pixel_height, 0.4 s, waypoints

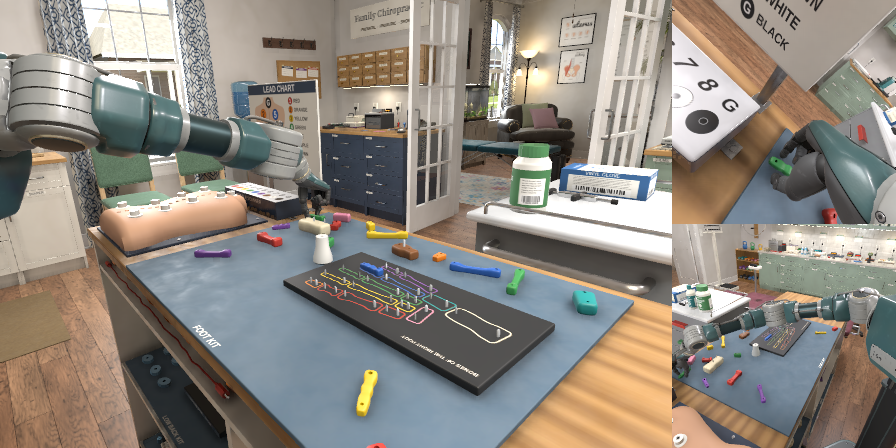R -82 337 1186, -1 100 0, 64 0 77, 13, tips 15 27 125, 15 67 125, 6 43 74, -10 40 66, -21 40 59. Base. Camera 362, -1 30 95, 100 4 0

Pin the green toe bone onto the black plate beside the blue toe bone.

R312213025500499499492t500506500i500496500m501500499r500500499l500500499 B500500500
